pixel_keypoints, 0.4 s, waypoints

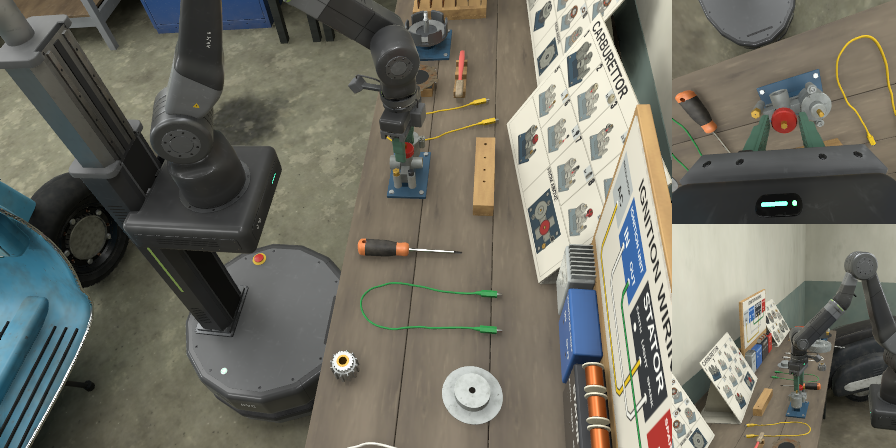R 140 -156 1118, 17 60 78, 38 -77 51, 41. Base. Camera 1732, -18 -60 -78

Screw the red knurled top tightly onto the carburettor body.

R562318500563396503571373496 B500500500
